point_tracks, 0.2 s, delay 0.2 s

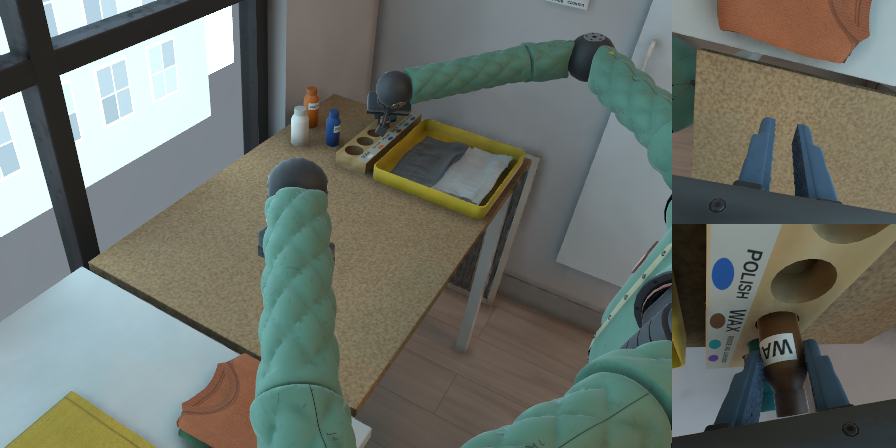R 134 -300 1705, -3 12 99, -100 -6 -2, 33. L -66 114 998, -6 78 62, -85 -36 38, 16. Base. Camera 1661, 6 -78 -62
0: (388.9, 99.9, 1.586)
1: (393.4, 114.4, 1.705)
2: (374.2, 113.2, 1.704)
10: (295.5, 236.6, 0.923)
11: (284.9, 289.6, 1.005)
12: (303.6, 298.7, 0.991)
base: (0.000, 0.000, 0.000)

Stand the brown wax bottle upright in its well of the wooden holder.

0: (388.6, 102.9, 1.590)
1: (392.2, 117.0, 1.710)
2: (374.7, 115.9, 1.709)
10: (295.6, 236.6, 0.923)
11: (285.0, 289.6, 1.004)
12: (303.7, 298.7, 0.991)
